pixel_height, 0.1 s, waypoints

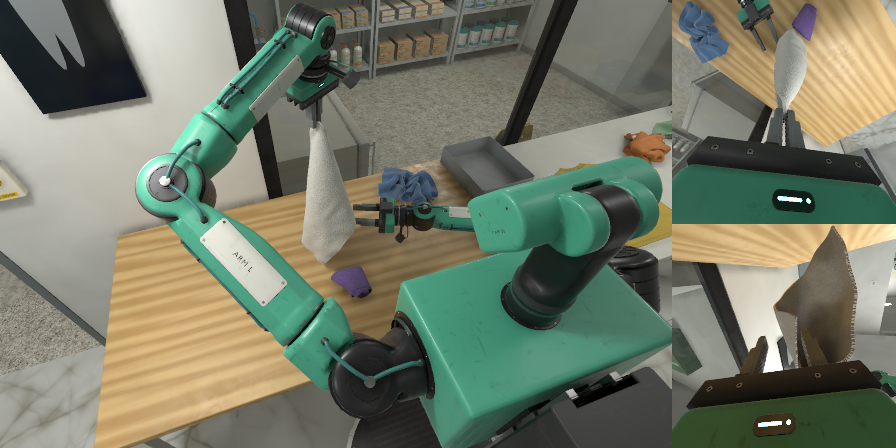R 44 806 767, -99 5 12, -12 1 -99, 49. L -61 440 719, -5 99 16, -67 9 -73, 5. Base. Camera 990, -2 74 67, 100 2 0

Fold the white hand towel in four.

R348213183499500500497 L314119550500500500501 B500500500
